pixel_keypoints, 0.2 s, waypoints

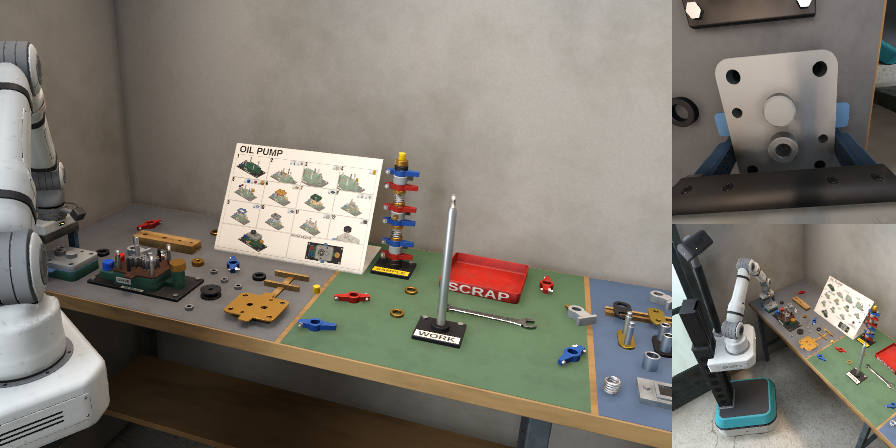R -687 95 1510, -3 94 35, -34 32 -88, 96. Base. Camera 1459, 3 -94 -35

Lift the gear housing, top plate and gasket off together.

R218489500243542504205572495
